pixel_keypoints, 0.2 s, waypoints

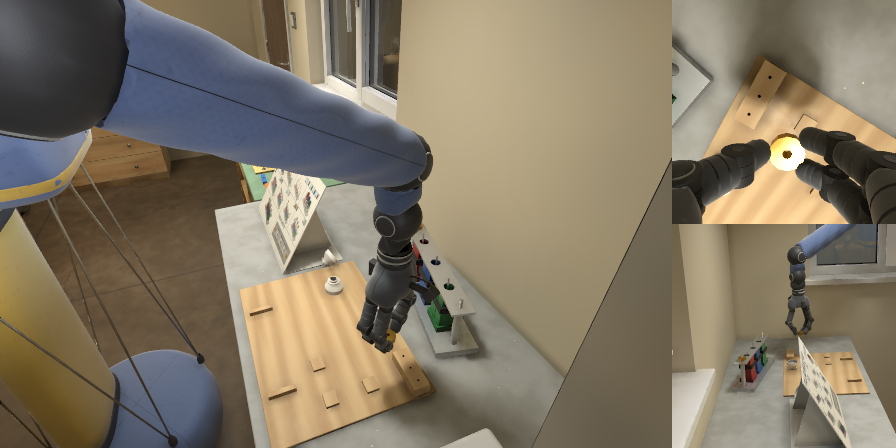R 103 210 730, 2 84 54, -68 41 -61, 22, tips 0 -23 177, 15 22 178, -15 22 178. Base. Camera 1471, -4 -84 -54

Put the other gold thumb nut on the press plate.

R579562510576626505572640512t500506498i500494498m500496499 B500500500
